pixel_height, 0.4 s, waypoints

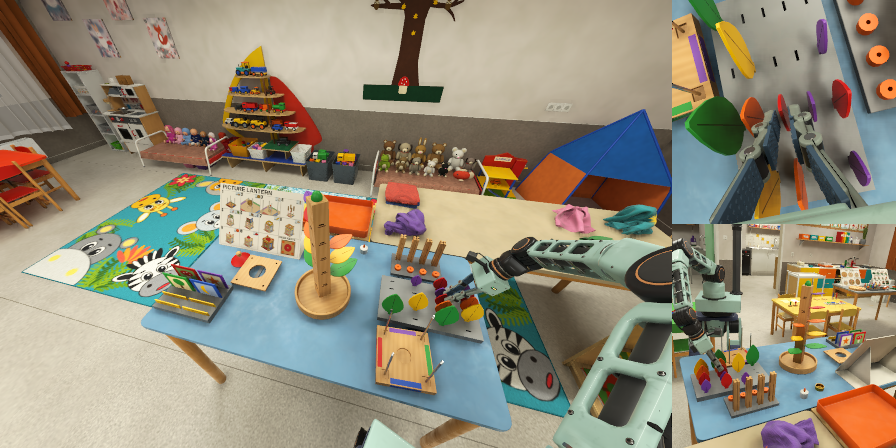R 400 695 437, -44 89 10, 23 0 97, 14. Base. Camera 794, 0 64 77, 100 0 0

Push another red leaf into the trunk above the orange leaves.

R444298078501500500500 B500501500
